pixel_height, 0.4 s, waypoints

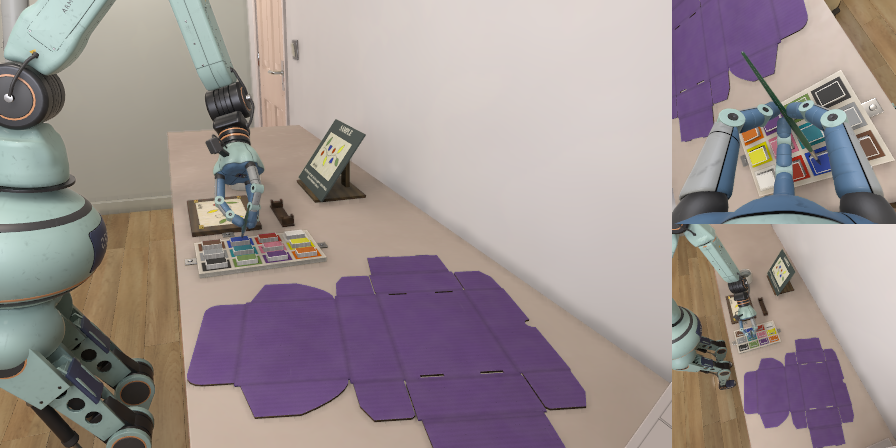R -165 330 907, 20 74 -64, -65 59 48, 10, tips 0 -13 146, 10 6 145, -11 7 146. Base. Camera 418, 0 35 94, 100 0 0

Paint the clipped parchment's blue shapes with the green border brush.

R245218088500500500490t500501499i496498498m502501499 B500500500
